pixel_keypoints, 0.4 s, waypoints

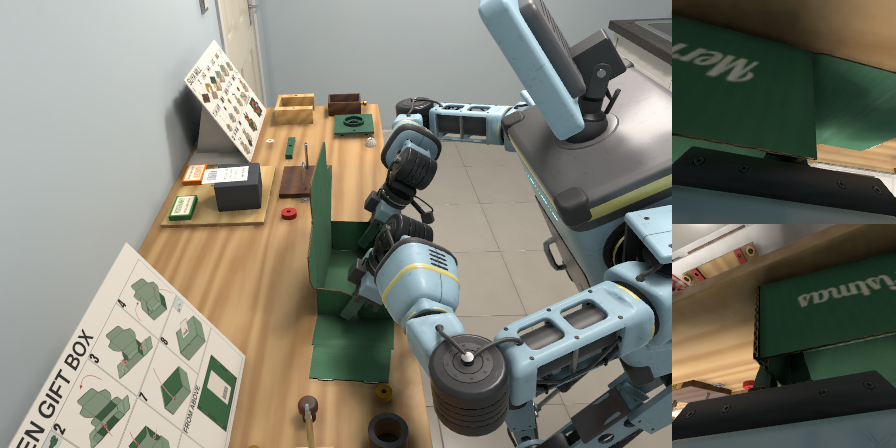R 63 34 1192, -47 70 53, -11 55 -83, 15. L 24 168 1026, -47 70 54, -11 56 -82, 3. Base. Camera 729, -4 -83 -56

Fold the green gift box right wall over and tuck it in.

R554469506526520503525531508 L542582513511646514512637509 B500500500
